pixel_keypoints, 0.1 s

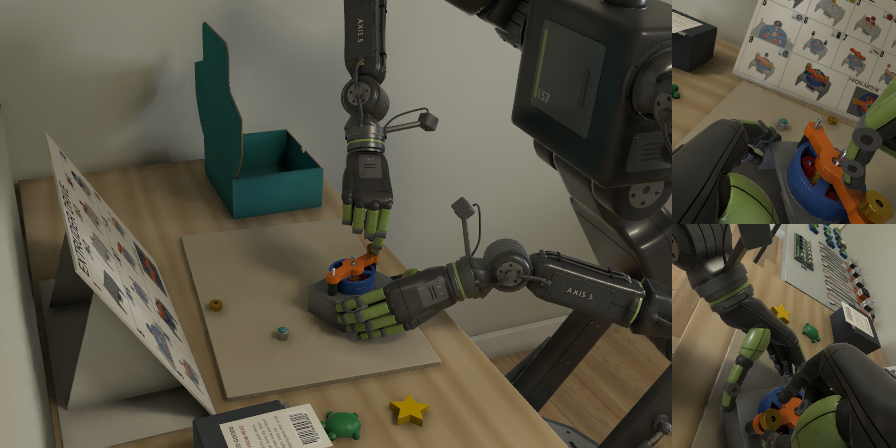R 60 25 1242, -5 88 46, 8 47 -88, 15, tips 15 26 125, 15 69 125, 6 43 74, -10 40 66, -21 39 60. L 50 113 1227, -65 17 74, 68 -32 66, 96, tips 16 17 121, 22 -111 121, 5 -110 125, -12 -103 123, -28 -104 103. Base. Camera 1529, 5 -88 -48

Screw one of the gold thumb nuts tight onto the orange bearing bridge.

R542419500535515498539530502t500500500i500499500m500500500r500500500l500500500 L586594500554586500506629500t499487503i498514504m499511501r501501500
